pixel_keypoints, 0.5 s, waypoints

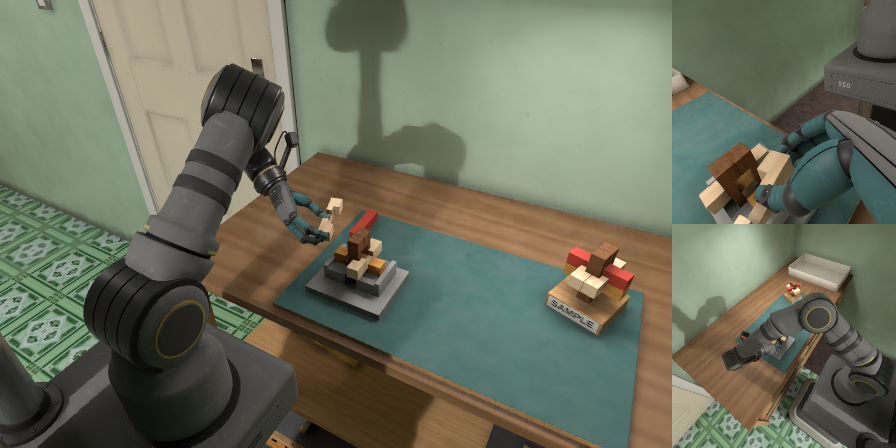R -25 4 861, 82 46 34, -11 71 -70, 33, tips 13 17 104, 17 62 105, 3 62 106. Base. Camera 1462, -4 -81 -58

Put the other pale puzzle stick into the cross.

R442482523498527494492547504t501523493i500485497m500490497
